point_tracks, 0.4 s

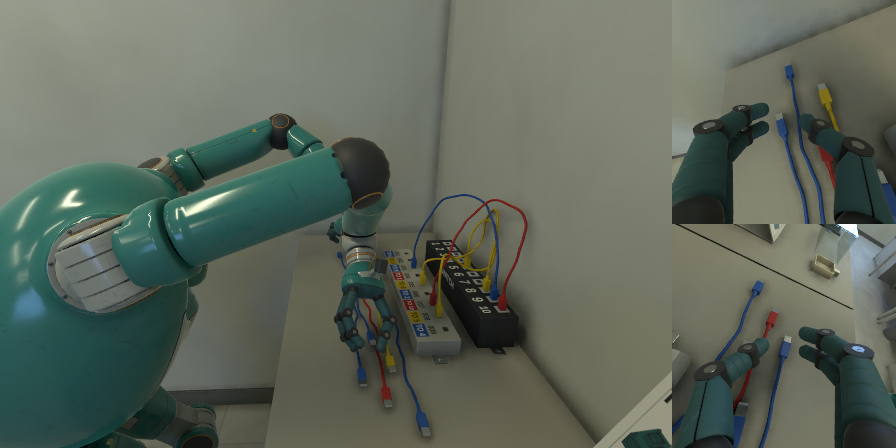R 58 209 657, 4 84 -54, -89 -21 -40, 32, tips 0 -25 146, 12 24 147, -12 24 147. L 30 47 1115, -10 33 94, 94 35 -3, 33, tips 0 26 146, 12 -24 146, -12 -24 146. Base. Camera 479, -1 -94 -33
0: (362.1, 278.4, 0.722)
1: (380.3, 341.9, 0.667)
2: (354.9, 339.4, 0.647)
3: (0.000, -0.025, 0.146)
4: (0.012, 0.024, 0.147)
5: (-0.012, 0.024, 0.147)
10: (350.4, 225.6, 1.002)
11: (353.1, 241.7, 1.114)
12: (336.7, 235.5, 1.116)
13: (0.000, 0.026, 0.146)
14: (0.012, -0.024, 0.146)
15: (-0.012, -0.024, 0.146)
base: (0.000, 0.000, 0.000)

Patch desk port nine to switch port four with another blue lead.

0: (360.6, 282.0, 0.723)
1: (376.2, 345.4, 0.666)
2: (356.1, 343.6, 0.650)
3: (0.000, -0.019, 0.146)
4: (0.012, 0.019, 0.147)
5: (-0.012, 0.019, 0.147)
10: (348.7, 228.2, 1.006)
11: (349.9, 243.5, 1.118)
12: (336.9, 238.6, 1.119)
13: (0.000, 0.020, 0.146)
14: (0.012, -0.019, 0.146)
15: (-0.012, -0.019, 0.146)
